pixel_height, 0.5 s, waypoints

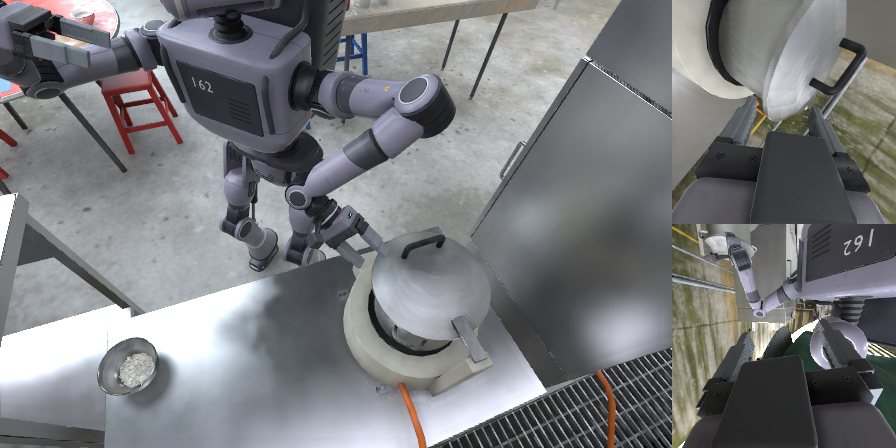R -418 314 592, 94 34 8, -15 18 97, 94. L 100 649 374, 73 55 -41, 56 -82 -11, 75. Camera 974, 3 82 58, 100 -3 0

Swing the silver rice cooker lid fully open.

R091047659 L377260309500500501500
